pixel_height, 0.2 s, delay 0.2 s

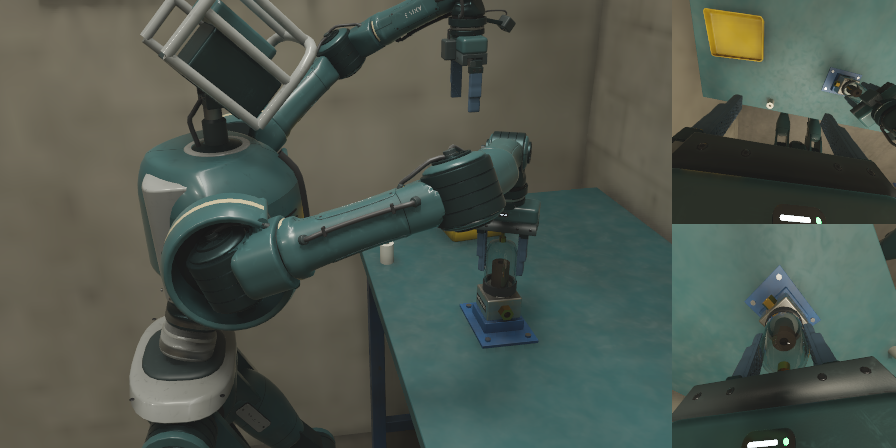R 262 548 992, 0 100 0, -93 0 37, 53. L 235 312 1239, 0 100 0, 11 0 -99, 110. Base. Camera 670, -2 42 91, 100 5 0

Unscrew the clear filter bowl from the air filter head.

R500263124499404500490 L463097358 B500500500
